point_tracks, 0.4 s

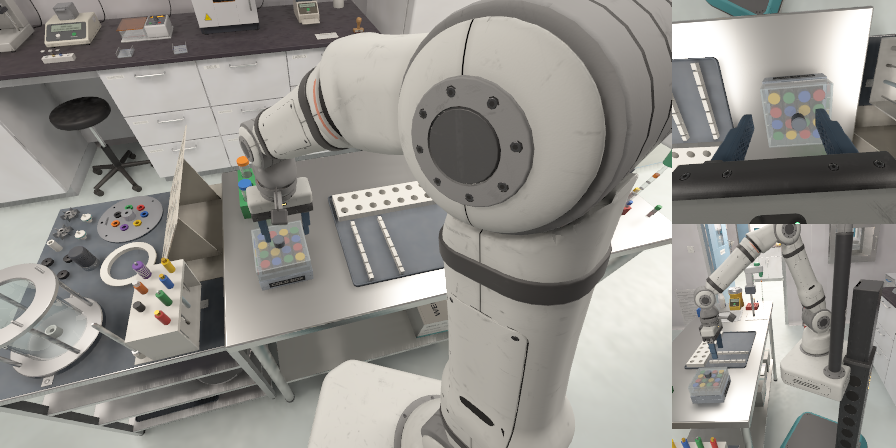R -102 16 630, 0 63 77, -96 20 -17, 69. Base. Head 13 51. Camera 700, 0 -63 -78
0: (277.4, 188.7, 0.537)
1: (306.8, 226.2, 0.637)
2: (264.1, 235.1, 0.622)
base: (0.000, 0.000, 0.000)
head: (0.227, 0.890)

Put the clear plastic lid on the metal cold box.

0: (280.6, 190.7, 0.530)
1: (310.0, 228.5, 0.630)
2: (266.9, 237.6, 0.615)
